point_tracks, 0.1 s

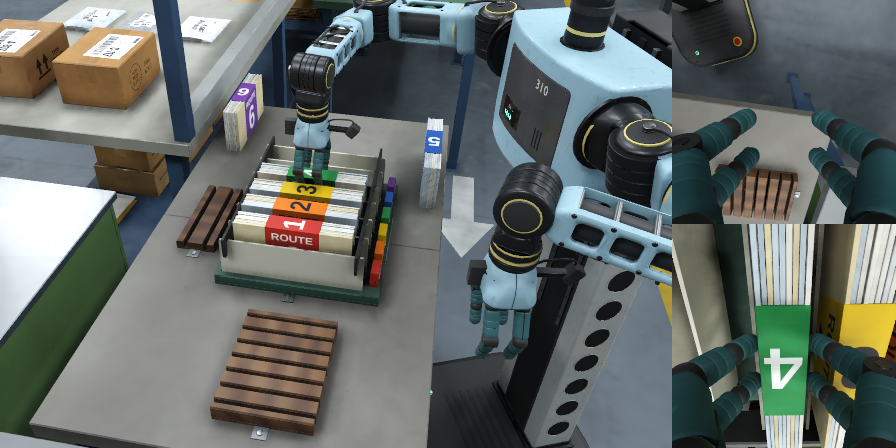R -47 -99 1253, -2 78 62, -18 61 -77, 36, tips 19 -27 130, 19 26 130, -19 26 131, -19 -27 131. L 211 146 835, -2 78 62, -3 62 -78, 43, tips 19 30 131, 19 -30 131, -19 -29 131, -19 30 132. Base. Camera 811, 2 -78 -62
0: (311.6, 121.5, 1.178)
1: (314.4, 166.5, 1.275)
2: (308.7, 181.8, 1.231)
3: (0.019, -0.027, 0.130)
4: (0.019, 0.026, 0.130)
5: (-0.019, 0.026, 0.131)
6: (-0.019, -0.027, 0.131)
10: (509.4, 265.4, 0.760)
11: (495.5, 349.5, 0.811)
12: (487.9, 313.9, 0.860)
13: (0.019, 0.030, 0.131)
14: (0.019, -0.030, 0.131)
15: (-0.019, -0.029, 0.131)
16: (-0.019, 0.030, 0.132)
base: (0.000, 0.000, 0.000)

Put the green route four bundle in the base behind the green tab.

0: (311.5, 119.1, 1.176)
1: (314.5, 164.0, 1.273)
2: (308.6, 179.9, 1.229)
4: (0.019, 0.028, 0.130)
5: (-0.019, 0.027, 0.131)
10: (509.2, 265.3, 0.760)
11: (495.5, 349.6, 0.810)
12: (487.8, 313.8, 0.860)
16: (-0.019, 0.030, 0.131)
